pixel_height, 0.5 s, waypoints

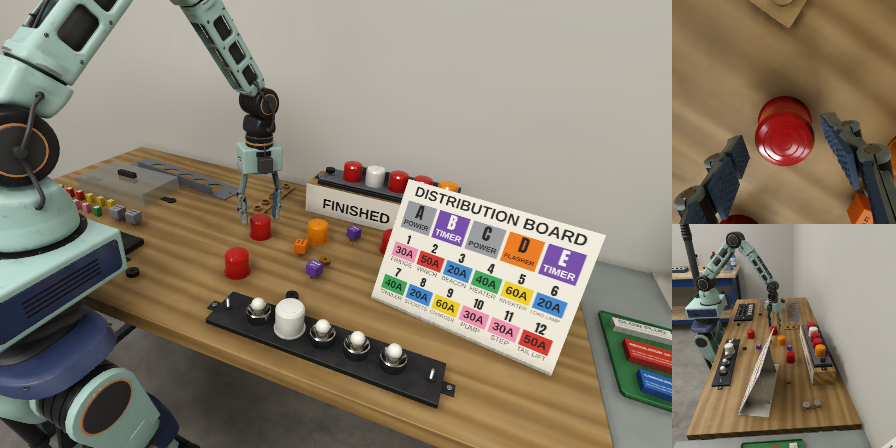R -156 495 900, -1 100 -1, 89 1 46, 70. Base. Camera 558, 4 49 87, 100 -8 0

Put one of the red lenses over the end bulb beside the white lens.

R259218048500500500500 B500499500
